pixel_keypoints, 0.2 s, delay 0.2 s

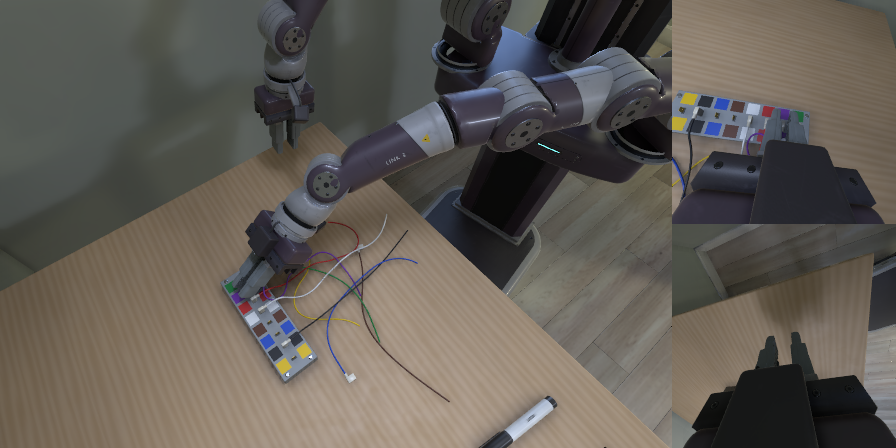R -100 -159 763, -10 60 79, 85 -37 38, 22. L -146 100 635, -60 74 30, -60 -66 45, 11. Camera 1423, -1 -54 -84

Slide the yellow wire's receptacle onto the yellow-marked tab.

R447306492438391492457381493 L457492444411567457420588456
